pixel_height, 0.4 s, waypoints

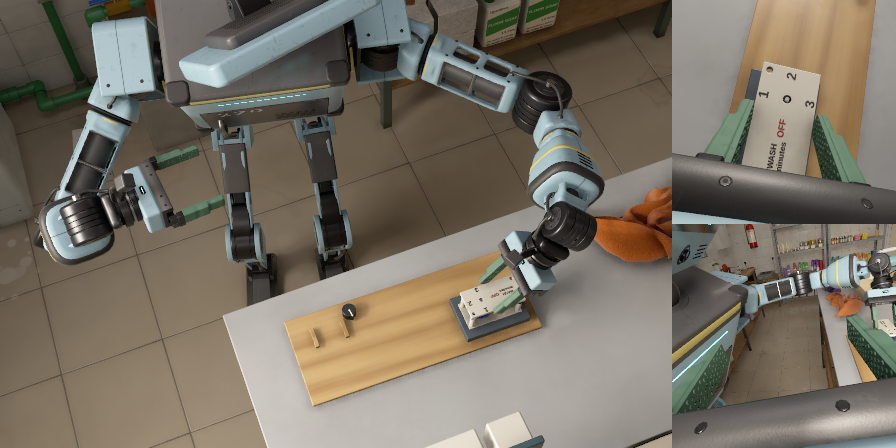R -288 1323 887, 89 7 44, 45 -6 -89, 110. L 215 1569 776, -56 81 -19, -33 0 94, 55. Camera 1659, -4 86 51, 100 5 0

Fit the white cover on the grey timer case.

R203176335 L492295080500500500491
